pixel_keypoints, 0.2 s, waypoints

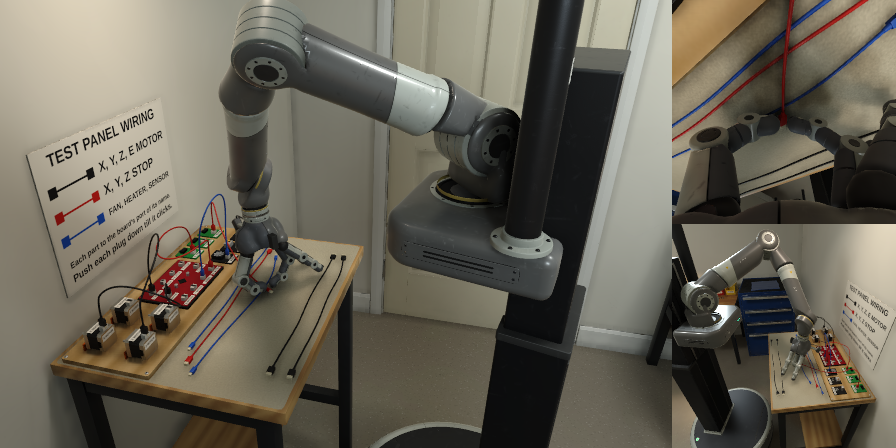R -156 146 1225, 9 91 40, 77 -32 55, 9, tips 0 -17 158, 30 124 157, 0 15 160, -30 125 157. Base. Camera 694, -1 -89 -45

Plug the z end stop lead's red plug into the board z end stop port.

R428523505429597504442588507t500500500m500500500r500501499 B500500500
